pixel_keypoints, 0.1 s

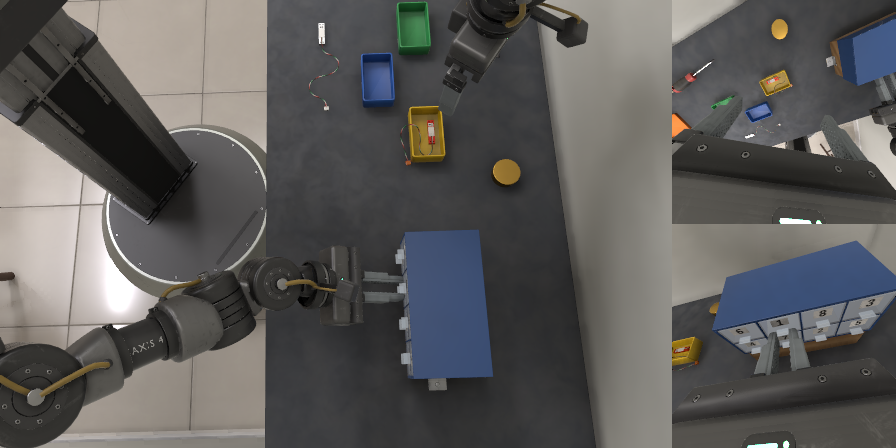R 90 100 849, 88 9 47, 3 97 -25, 15. L 179 -201 724, 2 25 97, -57 80 -20, 110. Camera 961, -2 -25 -97

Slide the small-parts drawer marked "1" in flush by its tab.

R489590500557585498558605502 L657188500
